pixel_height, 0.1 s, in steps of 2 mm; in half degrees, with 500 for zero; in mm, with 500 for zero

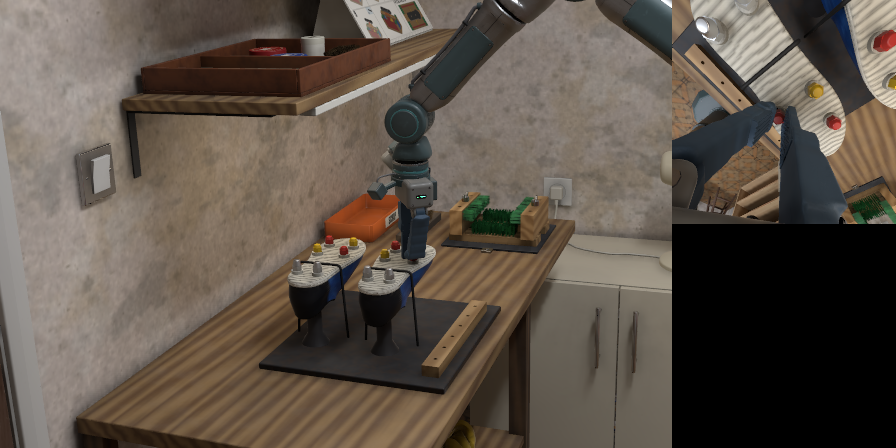R 109 569 1698, -1 100 6, -23 -6 97, 12. Camera 1557, -1 29 96, 100 5 0

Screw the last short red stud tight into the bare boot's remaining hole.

R411251494501534499497
